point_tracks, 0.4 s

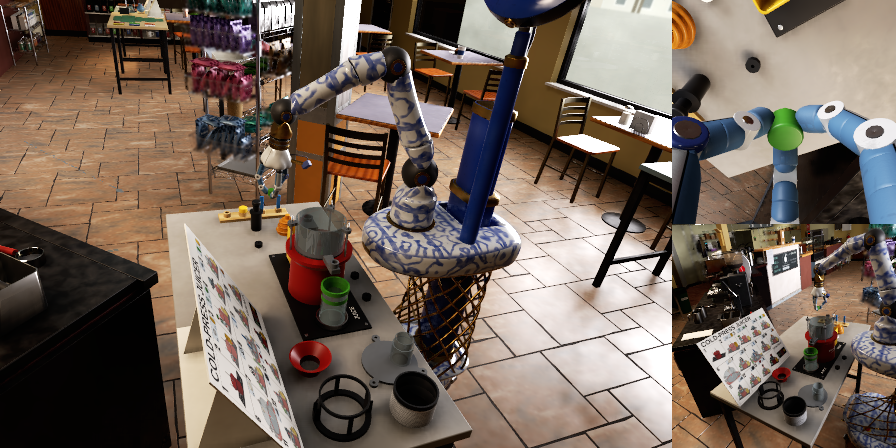R -195 -100 1399, -21 83 52, -61 31 -73, 16, tips 0 -16 145, 15 9 146, -12 8 145. Base. Camera 878, 9 -86 -50
0: (276.3, 154.3, 1.337)
1: (274.8, 188.6, 1.412)
2: (266.4, 191.6, 1.386)
3: (0.000, -0.016, 0.145)
4: (0.015, 0.009, 0.146)
5: (-0.012, 0.008, 0.145)
base: (0.000, 0.000, 0.000)

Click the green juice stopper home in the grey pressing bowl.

0: (294.6, 156.0, 1.258)
1: (295.8, 191.1, 1.344)
2: (280.1, 196.9, 1.297)
3: (0.000, 0.022, 0.114)
4: (-0.029, -0.019, 0.093)
5: (0.031, -0.018, 0.094)
